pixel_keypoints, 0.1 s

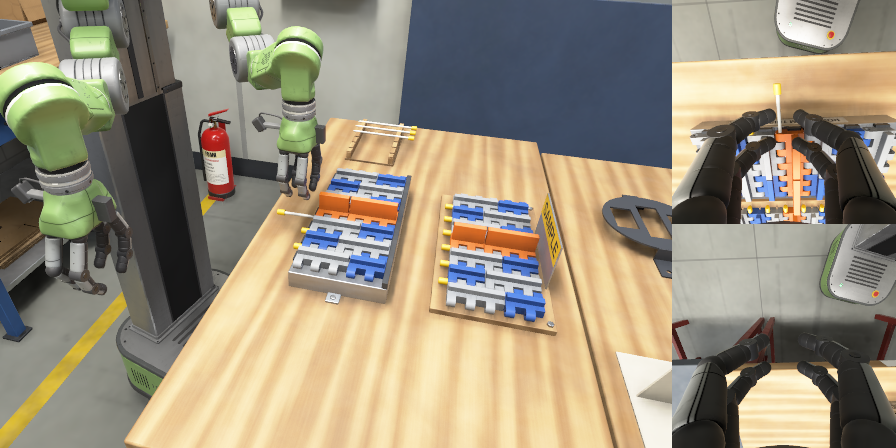R -342 71 684, -3 82 58, 24 -56 80, 31, tips 19 -24 147, 18 24 147, -18 23 147, -18 -24 146. L -70 -73 932, -2 82 57, 30 -54 79, 19, tips 19 18 147, 18 -17 147, -18 -17 147, -18 18 147. Base. Camera 1434, 3 -82 -58

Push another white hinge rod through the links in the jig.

R241466500254587503274556498i500499500m500500500r500501500 L475339520480417520468430520t500500499i500499499m500500500r500499499 B500500500
